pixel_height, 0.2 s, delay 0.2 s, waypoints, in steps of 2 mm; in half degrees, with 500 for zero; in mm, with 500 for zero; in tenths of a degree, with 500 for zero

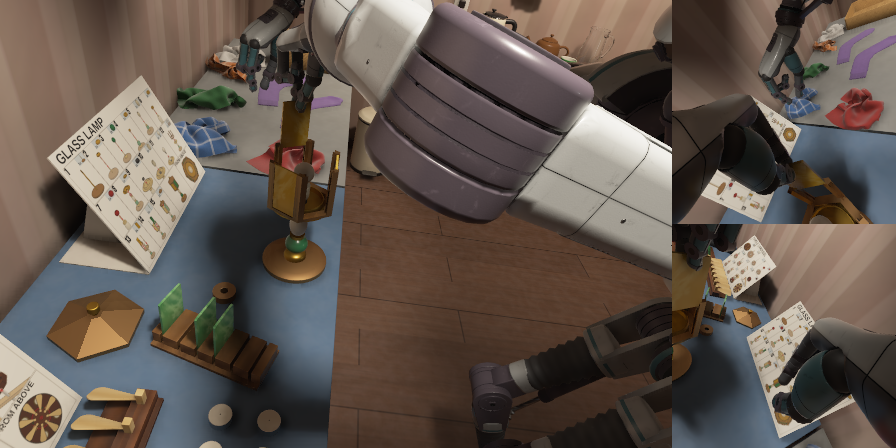R -126 412 1035, -7 100 -7, -70 -10 -71, 3, tips 21 41 153, 24 75 155, 9 54 93. L -28 355 836, -3 100 4, 67 5 -74, 0, tips 21 -45 154, 25 -63 154, 9 -56 79. Base. Camera 1481, 8 61 79, 99 -14 0

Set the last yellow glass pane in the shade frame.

R258082535500502499501t500500500i500500500m500500500 L294115545501501501500t504482494i501507497m500500500 B500499500
